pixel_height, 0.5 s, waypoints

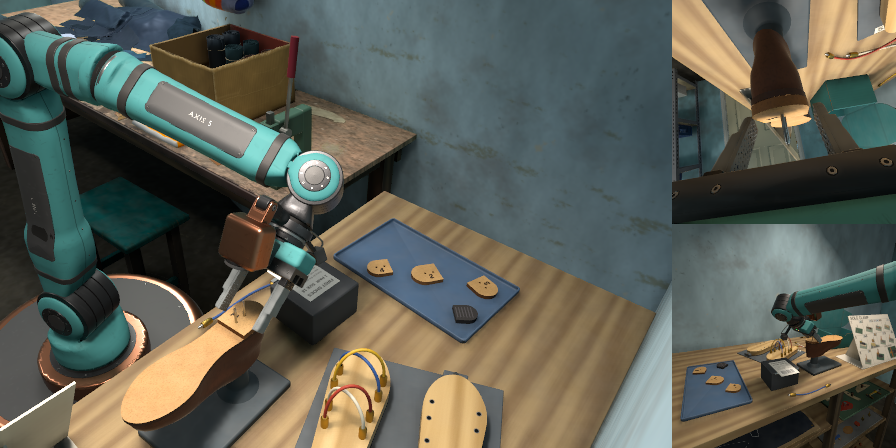R -118 584 573, -46 62 -63, 81 0 -59, 64. Camera 743, 2 59 81, 100 -3 0

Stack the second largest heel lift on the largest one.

R241311161500500500508
